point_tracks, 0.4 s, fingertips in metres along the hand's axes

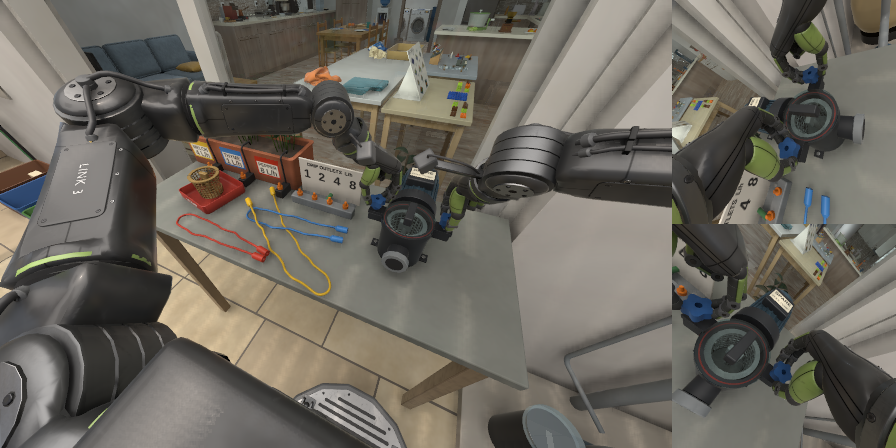R 236 -11 468, 2 69 72, 32 -69 65, 27, tips 13 26 124, 24 67 125, 6 69 125, -10 43 56, -22 42 51. L 95 -60 509, 0 69 72, -95 23 -23, 27, tips 17 -25 124, 23 -68 125, 6 -67 125, -10 -43 56, -22 -42 51. Base. Head 24 46. Camera 480, 0 -69 -72
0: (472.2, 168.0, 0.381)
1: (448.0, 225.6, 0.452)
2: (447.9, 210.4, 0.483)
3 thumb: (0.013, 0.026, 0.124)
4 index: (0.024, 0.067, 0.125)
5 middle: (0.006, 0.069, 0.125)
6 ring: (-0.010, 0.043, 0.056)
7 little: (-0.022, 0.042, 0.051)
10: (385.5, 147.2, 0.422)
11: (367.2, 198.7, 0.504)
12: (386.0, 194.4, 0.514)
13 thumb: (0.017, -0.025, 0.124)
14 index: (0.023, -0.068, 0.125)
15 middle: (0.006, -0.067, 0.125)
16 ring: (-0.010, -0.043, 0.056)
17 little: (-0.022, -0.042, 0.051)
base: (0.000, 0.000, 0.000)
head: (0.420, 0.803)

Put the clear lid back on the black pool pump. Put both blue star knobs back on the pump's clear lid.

0: (470.0, 167.1, 0.384)
1: (441.7, 220.0, 0.465)
2: (452.7, 214.6, 0.475)
3 thumb: (0.018, 0.053, 0.115)
4 index: (0.022, 0.055, 0.122)
5 middle: (0.005, 0.055, 0.119)
6 ring: (-0.010, 0.044, 0.055)
10: (384.0, 147.3, 0.422)
11: (369.3, 194.5, 0.515)
12: (383.3, 198.1, 0.505)
13 thumb: (0.017, -0.053, 0.114)
14 index: (0.022, -0.053, 0.121)
15 middle: (0.006, -0.056, 0.120)
17 little: (-0.021, -0.042, 0.050)
